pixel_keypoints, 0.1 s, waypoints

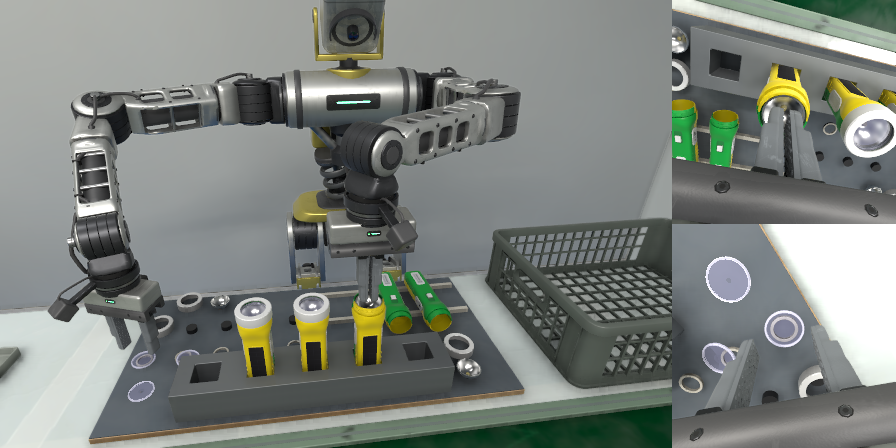R -341 205 653, 2 90 44, -97 -8 22, 48. L 47 97 548, 2 90 44, -99 6 -10, 4. Base. Camera 520, -2 -90 -44

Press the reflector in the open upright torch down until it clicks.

R285589501320679501286671501 L534487501522599500541597501 B500500500
